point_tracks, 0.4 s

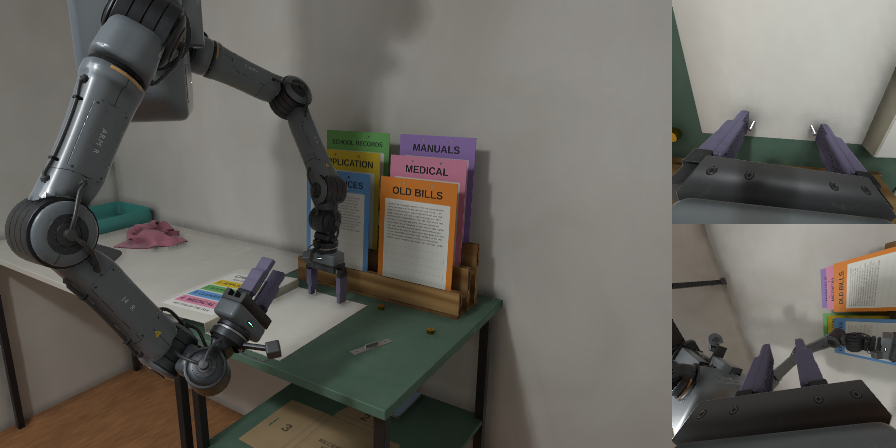R -120 87 1005, 45 -77 45, 37 62 69, 32. L -25 190 1494, 2 97 26, -75 -16 64, 94. Base. Camera 595, -1 -96 -26
0: (235.2, 325.6, 0.951)
1: (263.6, 261.9, 0.987)
2: (276.5, 277.9, 1.023)
10: (324.9, 250.6, 1.463)
11: (310.8, 287.4, 1.531)
12: (341.6, 297.4, 1.458)
base: (0.000, 0.000, 0.000)

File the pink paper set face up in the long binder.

0: (235.3, 325.6, 0.951)
1: (263.7, 261.9, 0.987)
2: (276.6, 277.9, 1.023)
10: (324.9, 248.8, 1.462)
11: (310.8, 285.7, 1.529)
12: (341.6, 295.7, 1.456)
